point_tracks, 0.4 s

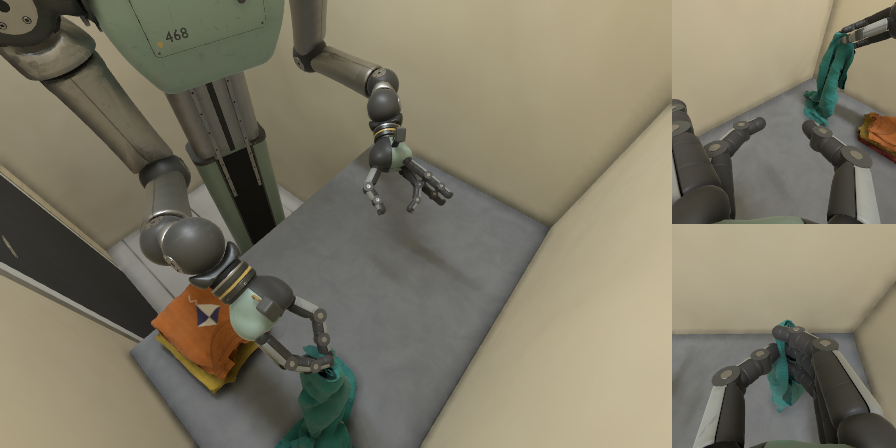R -27 193 463, 70 70 15, -59 68 -43, 0, tips 0 -12 144, 23 -3 145, 0 5 149, -23 0 145. L 123 -37 658, 7 96 -26, -100 6 -2, 42, tips 0 31 145, 23 -102 129, 0 -29 147, -23 -103 129. Base. Camera 785, -2 -57 -82
0: (255.8, 301.1, 0.444)
1: (320.8, 350.5, 0.467)
2: (312.3, 362.4, 0.458)
3: (0.000, -0.012, 0.144)
4: (0.023, -0.003, 0.145)
5: (0.000, 0.005, 0.149)
6: (-0.023, 0.000, 0.145)
10: (388.5, 152.1, 0.690)
11: (379.9, 205.8, 0.658)
12: (409.8, 204.0, 0.659)
13: (0.000, 0.031, 0.145)
14: (0.023, -0.102, 0.129)
15: (0.000, -0.029, 0.147)
16: (-0.023, -0.103, 0.129)
base: (0.000, 0.000, 0.000)

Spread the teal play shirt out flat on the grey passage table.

0: (255.6, 274.8, 0.418)
1: (330.4, 326.9, 0.424)
2: (321.6, 339.8, 0.415)
3: (0.000, -0.005, 0.141)
4: (0.023, -0.005, 0.144)
5: (0.000, -0.005, 0.144)
10: (388.2, 152.2, 0.689)
11: (379.6, 206.0, 0.657)
12: (409.5, 204.1, 0.659)
13: (0.000, 0.030, 0.145)
15: (0.000, -0.029, 0.146)
